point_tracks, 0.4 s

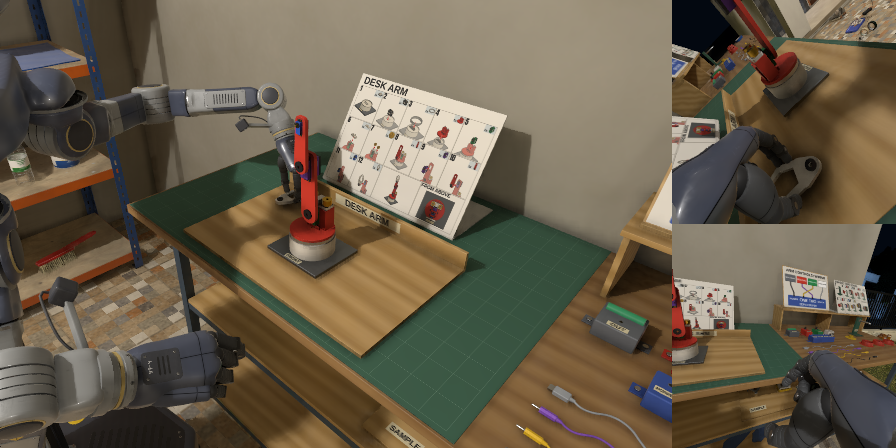R -159 179 654, 17 36 92, 94 -32 -5, 32, tips 15 14 124, 15 79 125, 6 43 74, -10 40 66, -22 39 60. L -108 -78 1257, -4 83 55, -60 -46 65, 41, tips 15 -19 124, 24 -73 126, 6 -77 125, -10 -41 57, -22 -42 51. Base. Camera 657, 3 -84 -55
0: (170.2, 349.2, 0.543)
1: (194.7, 366.8, 0.655)
2: (232.1, 354.3, 0.652)
3: (0.015, 0.014, 0.124)
4: (0.015, 0.079, 0.125)
5: (0.006, 0.043, 0.074)
6: (-0.010, 0.040, 0.066)
7: (-0.022, 0.039, 0.060)
10: (291.8, 148.1, 1.191)
11: (285.5, 186.9, 1.277)
12: (298.9, 197.2, 1.237)
13: (0.015, -0.019, 0.124)
14: (0.024, -0.073, 0.126)
15: (0.006, -0.077, 0.125)
16: (-0.010, -0.041, 0.057)
17: (-0.022, -0.042, 0.051)
base: (0.000, 0.000, 0.000)

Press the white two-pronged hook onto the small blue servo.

0: (170.3, 349.5, 0.543)
1: (194.7, 367.1, 0.655)
2: (232.2, 354.6, 0.652)
3: (0.016, 0.013, 0.124)
6: (-0.010, 0.040, 0.067)
7: (-0.021, 0.039, 0.060)
10: (291.6, 140.4, 1.180)
11: (286.8, 181.3, 1.261)
12: (297.1, 189.0, 1.231)
13: (0.015, -0.028, 0.122)
14: (0.024, -0.068, 0.125)
15: (0.006, -0.073, 0.124)
16: (-0.010, -0.043, 0.056)
17: (-0.021, -0.042, 0.051)
